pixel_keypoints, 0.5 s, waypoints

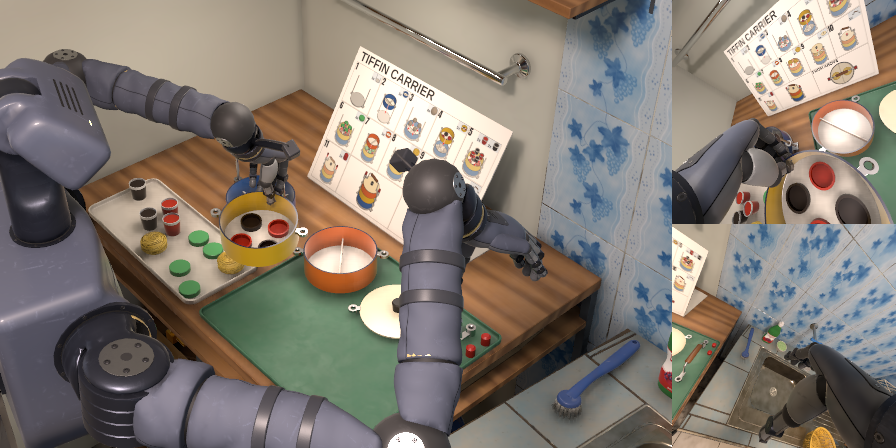R 203 71 1406, 1 78 63, 88 -30 36, 96, tips 15 -12 123, 21 106 124, 4 106 125, -13 107 122, -28 104 102. L -116 -50 1898, -5 82 57, -47 49 -74, 0, tips 16 -42 124, 20 -54 125, 3 -51 125, -11 -45 120, -28 -50 109. Base. Camera 1332, -1 -78 -63

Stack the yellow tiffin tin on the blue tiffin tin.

R656472500 L415288528409378526416373525t505463478i500522489m502509496r499500500l500499500
